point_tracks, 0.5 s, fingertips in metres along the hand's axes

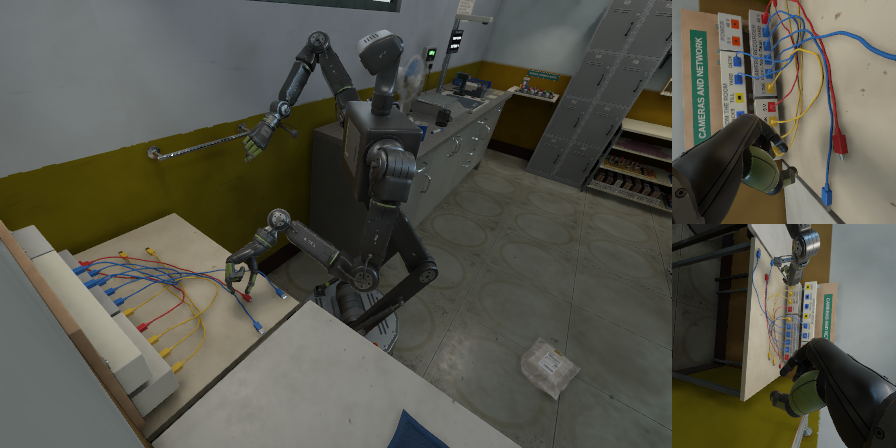R -340 -260 1171, -74 58 35, 10 61 -79, 13, tips 15 27 125, 15 67 125, 6 44 74, -10 40 66, -22 39 59. L -270 185 856, 1 99 -14, 99 2 17, 13, tips 15 -27 124, 15 -67 125, 6 -43 74, -10 -40 66, -22 -39 60. Base. Camera 763, 9 -80 -59
0: (267.5, 134.6, 1.129)
1: (247.6, 153.9, 1.184)
2: (246.5, 157.5, 1.158)
3 thumb: (0.015, 0.027, 0.125)
4 index: (0.015, 0.067, 0.125)
5 middle: (0.006, 0.044, 0.074)
6 ring: (-0.010, 0.040, 0.066)
7 little: (-0.022, 0.039, 0.059)
10: (240.8, 246.0, 0.873)
11: (245.2, 288.4, 0.859)
12: (233.1, 288.7, 0.853)
13 thumb: (0.015, -0.027, 0.124)
14 index: (0.015, -0.067, 0.125)
15 middle: (0.006, -0.043, 0.074)
16 ring: (-0.010, -0.040, 0.066)
17 little: (-0.022, -0.039, 0.060)
base: (0.000, 0.000, 0.000)

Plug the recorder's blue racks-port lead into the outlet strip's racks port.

0: (267.5, 134.6, 1.129)
1: (247.5, 153.9, 1.184)
2: (246.4, 157.5, 1.158)
3 thumb: (0.015, 0.028, 0.124)
5 middle: (0.006, 0.043, 0.074)
7 little: (-0.021, 0.039, 0.060)
10: (256.2, 238.5, 0.907)
11: (271.2, 276.0, 0.909)
12: (260.5, 279.2, 0.894)
13 thumb: (0.016, -0.027, 0.124)
17 little: (-0.021, -0.039, 0.060)
